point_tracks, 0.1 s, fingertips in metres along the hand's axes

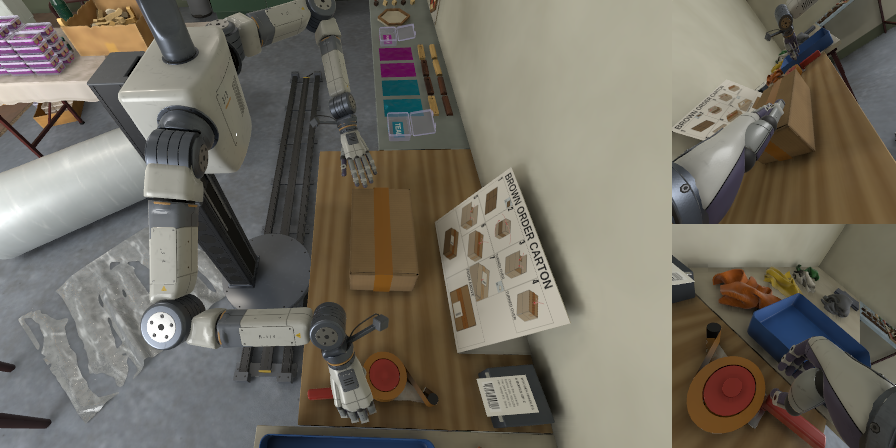R 65 386 736, 20 57 80, 25 76 -60, 29, tips 15 25 124, 21 69 125, 4 69 125, -13 70 122, -28 72 110. L 56 -166 1090, 12 76 64, -25 -60 76, 30, tips 56 -104 74, 27 -144 97, 5 -154 102, -18 -145 97, -40 -123 85. Base. Camera 1719, -5 -56 -82
0: (355.6, 384.1, 0.640)
1: (360.3, 381.7, 0.751)
2: (366.9, 405.0, 0.721)
3 thumb: (0.015, 0.025, 0.124)
4 index: (0.021, 0.069, 0.125)
5 middle: (0.004, 0.069, 0.125)
6 ring: (-0.013, 0.070, 0.122)
7 little: (-0.028, 0.072, 0.110)
10: (348.4, 140.6, 1.013)
11: (349.6, 170.0, 1.109)
12: (353.8, 177.2, 1.071)
13 thumb: (0.056, -0.104, 0.074)
14 index: (0.027, -0.144, 0.097)
15 middle: (0.005, -0.154, 0.102)
16 ring: (-0.018, -0.145, 0.097)
17 little: (-0.040, -0.123, 0.085)
base: (0.000, 0.000, 0.000)

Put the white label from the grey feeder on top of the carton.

0: (372.9, 389.6, 0.642)
1: (385.0, 387.8, 0.747)
2: (395.2, 410.0, 0.713)
4 index: (0.021, 0.068, 0.125)
10: (348.4, 140.6, 1.013)
11: (349.6, 170.1, 1.109)
12: (353.8, 177.2, 1.071)
14 index: (0.027, -0.143, 0.097)
15 middle: (0.005, -0.153, 0.102)
16 ring: (-0.018, -0.144, 0.098)
